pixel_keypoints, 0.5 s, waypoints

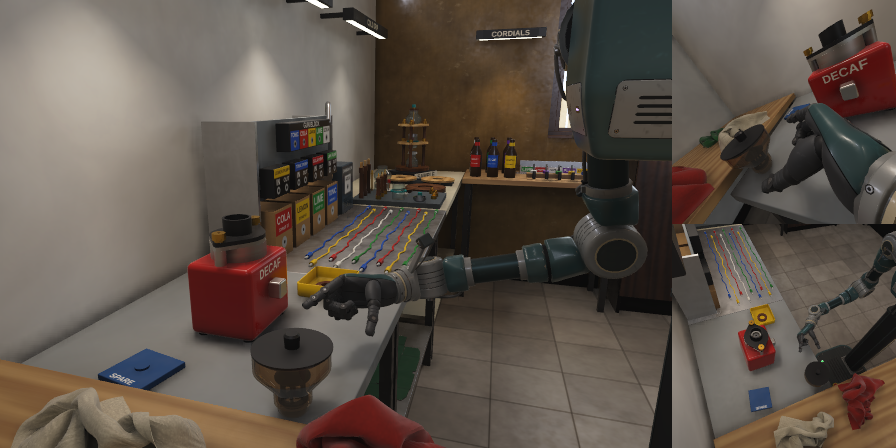R 4 156 813, -42 50 -76, -90 -32 29, 71, tips 15 -12 123, 15 105 124, 6 44 74, -10 40 66, -22 39 60. Base. Camera 1167, -1 -97 -25

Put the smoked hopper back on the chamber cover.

R531582501527659499478625506t500500501i500500500m500500499r500500500l500500500 B500500500
